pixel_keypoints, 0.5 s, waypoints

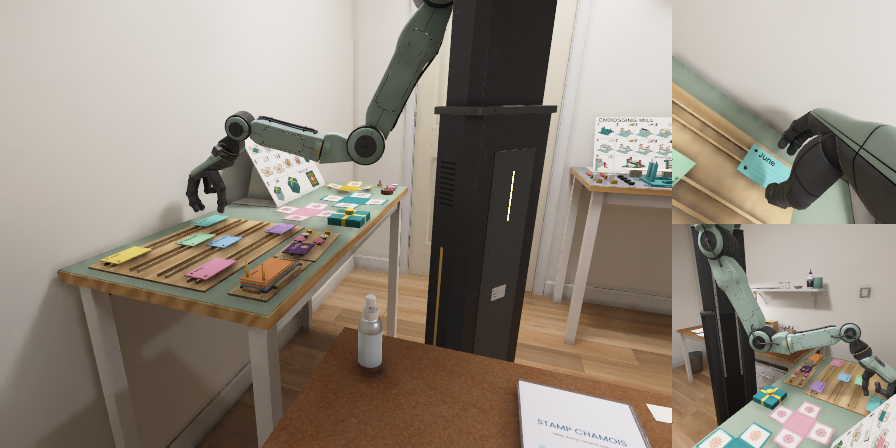R -375 -52 1137, 2 96 29, -93 -9 36, 59, tips 20 17 149, 31 95 150, 8 95 150, -13 48 80. Base. Camera 342, -1 -95 -30

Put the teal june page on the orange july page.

R370431509386492507363489510t500500500i500499500m500501500r500500500 B500500500
